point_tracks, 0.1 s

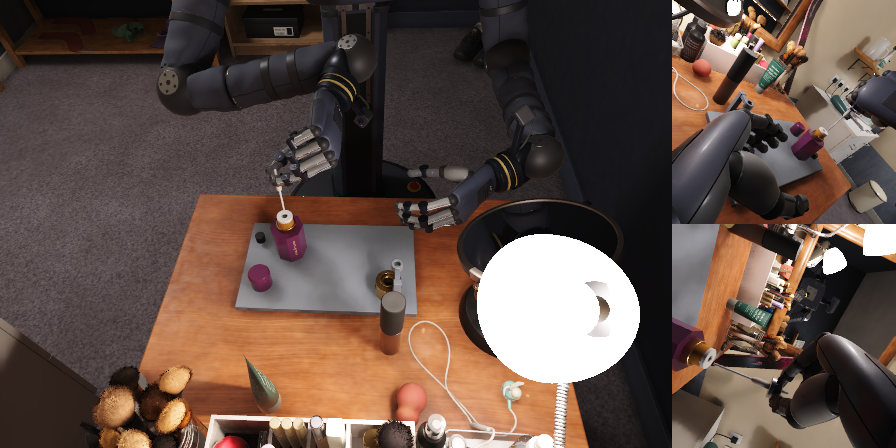R -86 -74 668, -84 54 3, 42 69 -58, 2, tips 15 34 124, 16 57 125, 6 45 63, -10 42 56, -22 42 51. L 124 -57 760, -91 -7 41, 32 -75 58, 68, tips 15 -6 125, 21 -88 125, 4 -88 125, -12 -89 122, -27 -89 109. Camera 674, -5 -62 -78
0: (345.2, 128.4, 0.664)
1: (274.3, 168.4, 0.675)
2: (279.5, 177.7, 0.662)
3: (0.015, 0.034, 0.124)
4: (0.016, 0.057, 0.125)
5: (0.006, 0.045, 0.063)
6: (-0.010, 0.042, 0.056)
7: (-0.022, 0.042, 0.051)
10: (483.2, 192.3, 0.711)
11: (414.4, 171.0, 0.785)
12: (402.5, 208.1, 0.735)
13: (0.015, -0.006, 0.125)
14: (0.021, -0.088, 0.125)
15: (0.004, -0.088, 0.125)
16: (-0.012, -0.089, 0.122)
17: (-0.027, -0.089, 0.109)

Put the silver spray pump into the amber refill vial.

0: (345.4, 129.9, 0.666)
1: (274.7, 169.9, 0.675)
2: (279.3, 178.3, 0.663)
3: (0.016, 0.045, 0.121)
4: (0.017, 0.046, 0.122)
5: (0.006, 0.044, 0.063)
6: (-0.010, 0.042, 0.057)
7: (-0.021, 0.041, 0.052)
10: (483.2, 192.1, 0.711)
11: (414.4, 170.9, 0.785)
12: (402.5, 207.9, 0.735)
13: (0.015, -0.005, 0.125)
14: (0.021, -0.089, 0.126)
15: (0.004, -0.089, 0.125)
17: (-0.027, -0.090, 0.109)
